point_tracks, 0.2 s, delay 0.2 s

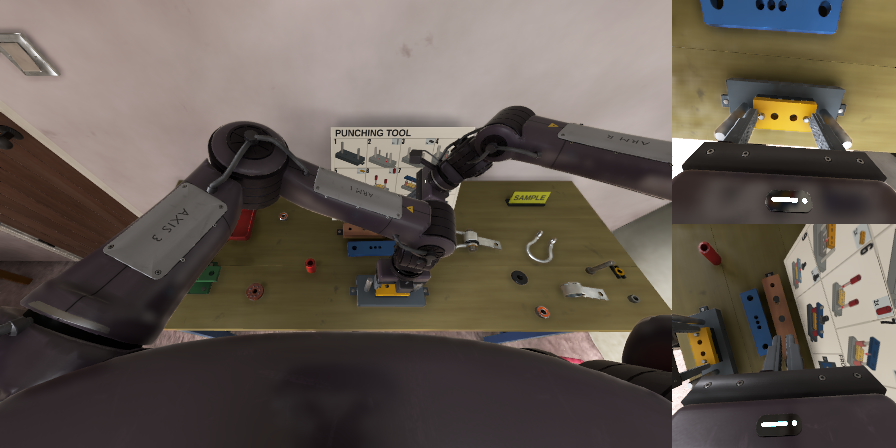R 191 -50 627, -41 42 81, 20 -82 53, 7. L 152 161 598, 0 54 84, 100 1 0, 77. Base. Head 0 57. Camera 654, 0 -54 -84
0: (436.5, 180.9, 0.530)
1: (402.9, 209.1, 0.620)
2: (403.3, 201.6, 0.634)
10: (403.5, 266.6, 0.497)
11: (410.1, 283.6, 0.598)
12: (373.8, 283.3, 0.598)
base: (0.000, 0.000, 0.000)
head: (0.000, 0.995)

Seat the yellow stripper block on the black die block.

0: (436.6, 180.7, 0.532)
1: (403.0, 209.1, 0.621)
2: (403.4, 201.2, 0.636)
10: (406.0, 263.5, 0.484)
11: (411.2, 281.7, 0.586)
12: (374.2, 281.0, 0.584)
head: (0.002, 0.992)
